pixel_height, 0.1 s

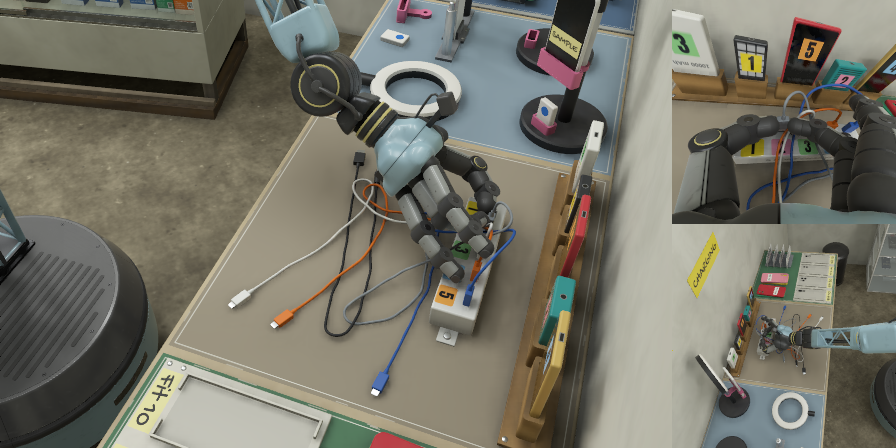R 197 654 620, 77 43 -48, -45 -16 -88, 9, tips 0 -18 159, 30 93 177, 0 14 161, -30 93 176. Camera 721, 0 73 68, 100 1 0

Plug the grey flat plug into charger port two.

R486216066500501500491t500509494i500500500m500486492r500500500
